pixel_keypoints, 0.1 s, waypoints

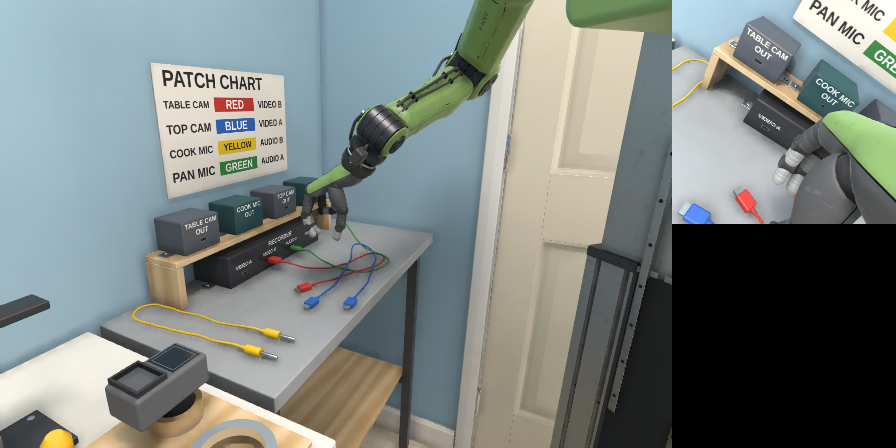R -21 15 769, -1 96 28, -87 -15 48, 33, tips 15 22 125, 24 71 126, 6 71 125, -10 40 66. Base. Camera 1174, -1 -96 -29

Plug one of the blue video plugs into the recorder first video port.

R488457520501550517476542520t500499500i500501500m500500500r500500499 B500500500
